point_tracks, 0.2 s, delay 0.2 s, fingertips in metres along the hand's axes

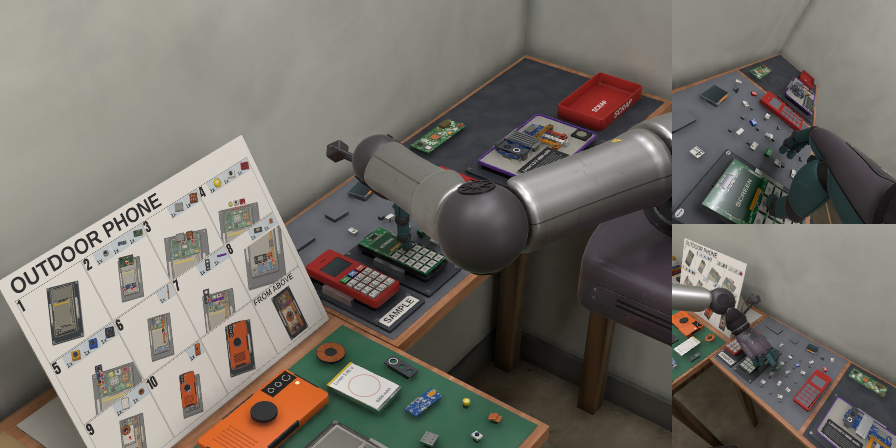R 131 9 1749, 6 77 63, 62 -53 58, 59, tips 14 10 123, 24 84 125, 6 84 125, -10 40 66, -21 39 59. Base. Camera 1071, -2 -81 -58
0: (418.2, 167.1, 1.673)
1: (404.4, 242.3, 1.726)
2: (433.6, 215.6, 1.772)
3 thumb: (0.014, 0.010, 0.123)
4 index: (0.024, 0.084, 0.125)
5 middle: (0.006, 0.084, 0.125)
6 ring: (-0.010, 0.040, 0.066)
7 little: (-0.021, 0.039, 0.059)
base: (0.000, 0.000, 0.000)

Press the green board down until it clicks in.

0: (419.0, 169.2, 1.675)
1: (405.7, 244.9, 1.727)
2: (435.5, 217.3, 1.774)
3 thumb: (0.017, 0.008, 0.125)
4 index: (0.024, 0.085, 0.125)
7 little: (-0.022, 0.039, 0.059)
